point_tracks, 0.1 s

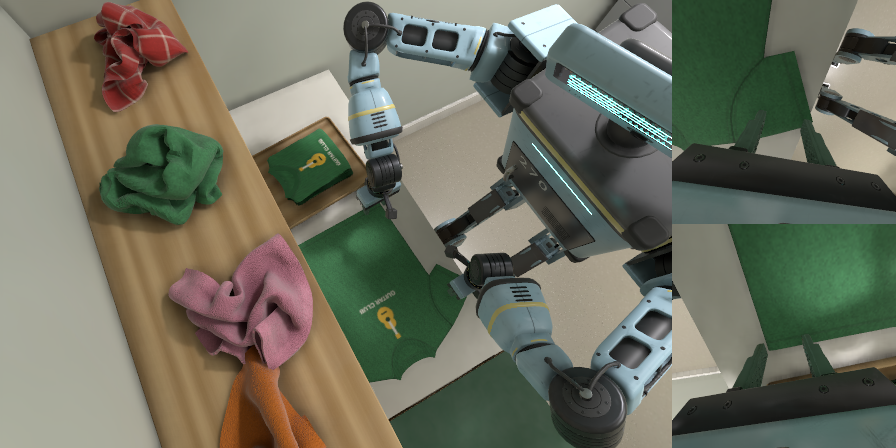R 112 -53 1089, -1 35 94, -86 48 -19, 49. L 336 168 1009, 0 34 94, 86 -48 17, 49. Base. Camera 1044, 0 -35 -94
0: (378.4, 186.3, 0.977)
1: (383.6, 199.1, 1.096)
2: (363.6, 210.3, 1.083)
10: (475.6, 276.3, 0.896)
11: (470.0, 278.8, 1.015)
12: (449.4, 292.0, 1.003)
base: (0.000, 0.000, 0.000)

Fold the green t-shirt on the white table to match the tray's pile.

0: (377.0, 189.3, 0.989)
1: (382.3, 201.7, 1.108)
2: (362.5, 212.8, 1.095)
10: (473.5, 277.2, 0.909)
11: (468.1, 279.6, 1.028)
12: (447.6, 292.6, 1.016)
